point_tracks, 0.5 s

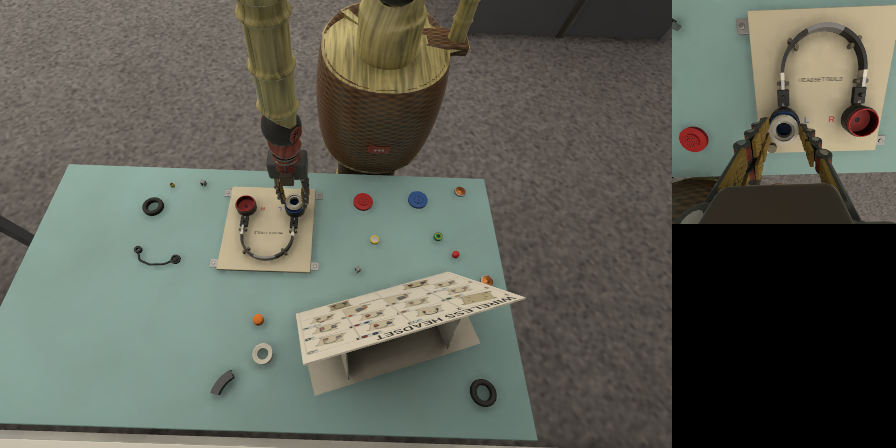R -116 -72 952, -2 46 89, -100 -2 -1, 46. Base. Camera 887, 2 -47 -88
0: (288.2, 171.0, 0.845)
1: (304.7, 197.2, 0.952)
2: (280.7, 196.6, 0.952)
base: (0.000, 0.000, 0.000)

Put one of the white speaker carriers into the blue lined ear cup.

0: (288.1, 172.9, 0.852)
1: (302.8, 198.8, 0.958)
2: (282.3, 198.3, 0.958)
